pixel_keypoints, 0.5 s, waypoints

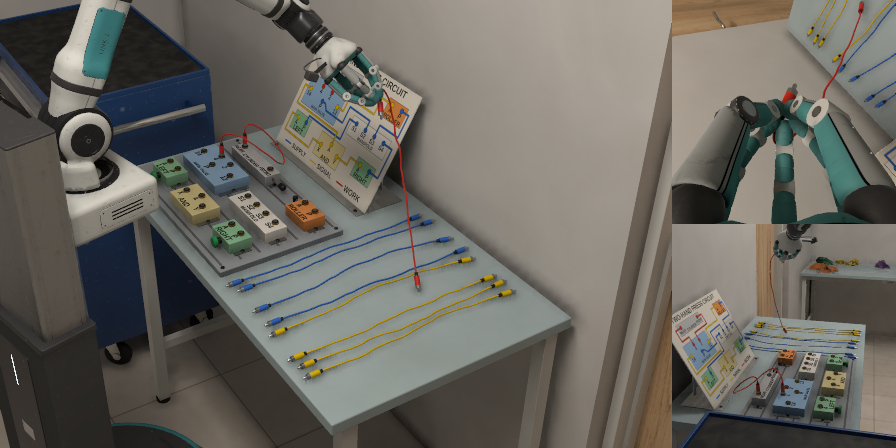R 79 -270 2101, 70 71 7, 9 -18 98, 8, tips 0 -13 148, 10 -3 147, 8 10 148, -6 9 147, -10 -4 147. Base. Camera 1346, 0 -83 -55

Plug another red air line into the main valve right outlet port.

R466233545509284558508281553t500502499i499500500m499499498r501491496l506507496 B500500500
